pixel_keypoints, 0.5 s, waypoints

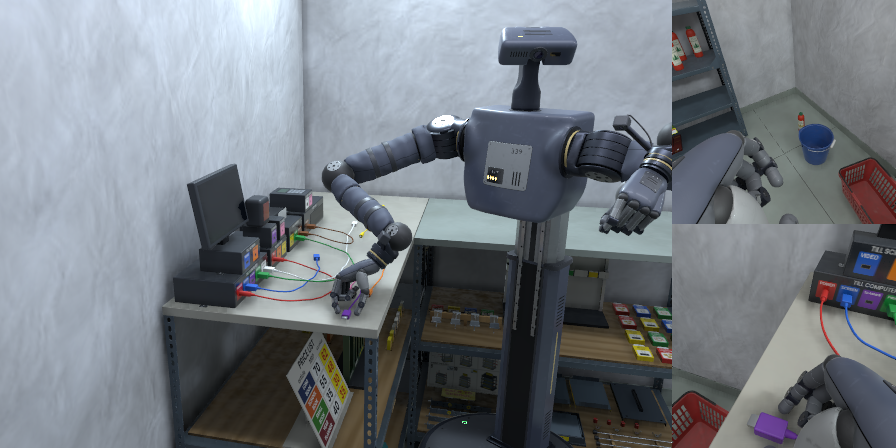R 28 211 1462, -11 97 -22, -97 -6 23, 19, tips 15 23 124, 15 71 125, 6 44 74, -10 40 66, -21 39 60. L 490 12 1099, -45 77 46, 43 -26 86, 15, tips 17 -26 106, 17 -68 108, 7 -44 74, -10 -40 66, -21 -39 60. Base. Camera 636, 0 -96 -29

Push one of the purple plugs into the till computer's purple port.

R516556500517628501504626500t500504500i500497500m500500499r500500500l500500500 L806431500t500500500i500500500m500500500r500500500l500500500 B500500500
